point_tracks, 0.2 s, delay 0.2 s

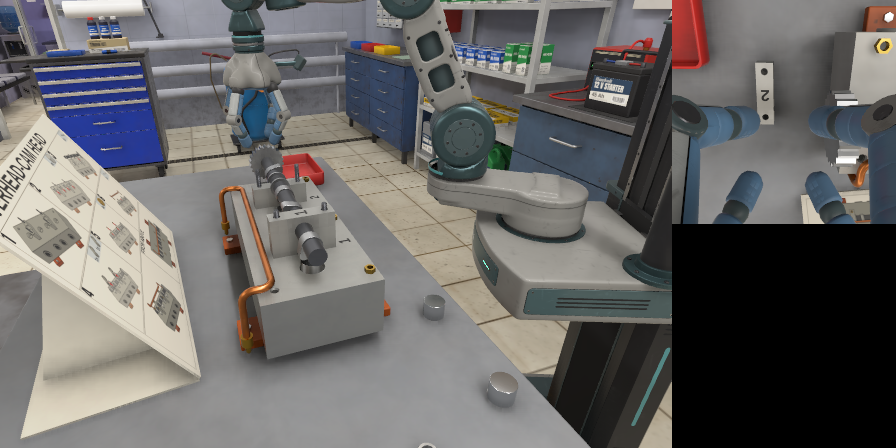R -160 -184 861, 2 88 47, -46 42 -78, 56, tips 0 -37 157, 38 0 157, 0 38 157, -38 0 158. Base. Camera 413, -3 -88 -47
0: (250.6, 72.3, 0.805)
1: (267.9, 129.0, 0.890)
2: (245.7, 138.4, 0.831)
3: (0.000, -0.037, 0.157)
4: (0.038, 0.000, 0.157)
5: (0.000, 0.038, 0.157)
6: (-0.038, 0.000, 0.158)
base: (0.000, 0.000, 0.000)

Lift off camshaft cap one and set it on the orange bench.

0: (257.8, 72.6, 0.715)
1: (276.6, 135.6, 0.801)
2: (252.6, 146.7, 0.742)
3: (0.000, -0.037, 0.158)
5: (0.000, 0.037, 0.157)
